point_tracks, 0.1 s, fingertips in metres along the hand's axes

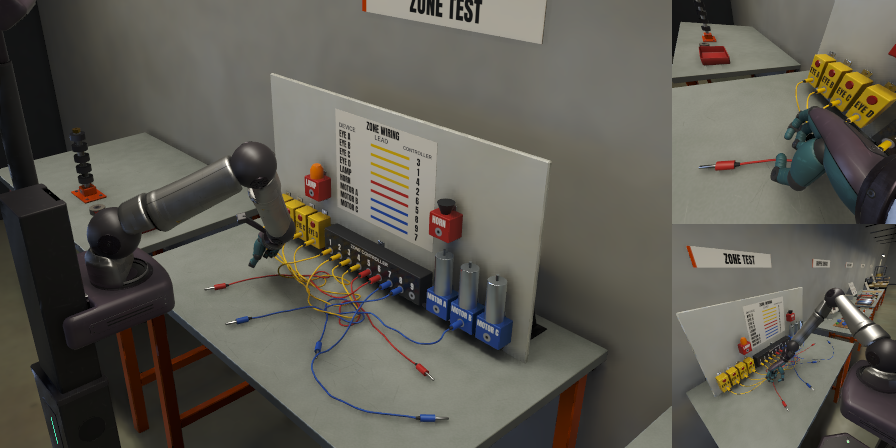R -238 105 2045, -45 75 49, 10 -50 86, 14, tips 17 27 106, 17 67 108, 6 44 74, -10 40 66, -21 39 59. Base. Camera 1077, -2 -89 -45
0: (268.7, 228.3, 1.986)
1: (250.7, 263.0, 2.030)
2: (253.0, 256.6, 2.059)
3 thumb: (0.017, 0.027, 0.106)
4 index: (0.017, 0.067, 0.108)
5 middle: (0.006, 0.044, 0.074)
6 ring: (-0.010, 0.040, 0.066)
7 little: (-0.021, 0.039, 0.059)
base: (0.000, 0.000, 0.000)

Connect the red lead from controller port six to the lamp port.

0: (258.9, 229.7, 2.006)
1: (242.3, 267.7, 2.029)
2: (241.0, 261.9, 2.058)
3 thumb: (0.017, 0.026, 0.106)
7 little: (-0.021, 0.040, 0.059)
